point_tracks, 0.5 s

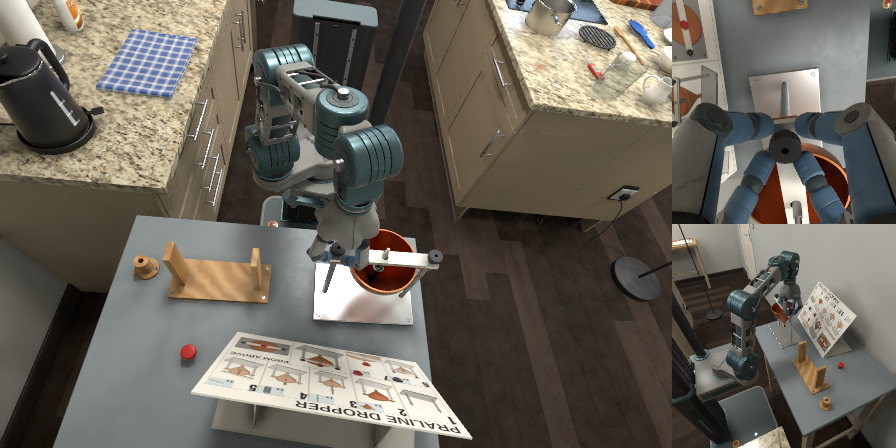R 4 46 675, -14 51 85, 79 -46 40, 32, tips 0 -26 158, 26 0 158, 0 26 158, -26 0 158. Base. Camera 846, 14 -51 -85
0: (347.5, 213.9, 0.573)
1: (325.9, 253.9, 0.664)
2: (347.5, 240.6, 0.685)
3: (0.000, -0.026, 0.158)
4: (0.026, 0.000, 0.158)
5: (0.000, 0.026, 0.158)
6: (-0.026, 0.000, 0.158)
base: (0.000, 0.000, 0.000)

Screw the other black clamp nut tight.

0: (347.6, 214.1, 0.573)
1: (338.0, 253.9, 0.668)
2: (335.9, 240.6, 0.682)
3: (0.000, -0.018, 0.158)
4: (0.019, 0.000, 0.158)
5: (0.000, 0.018, 0.158)
6: (-0.020, 0.000, 0.158)
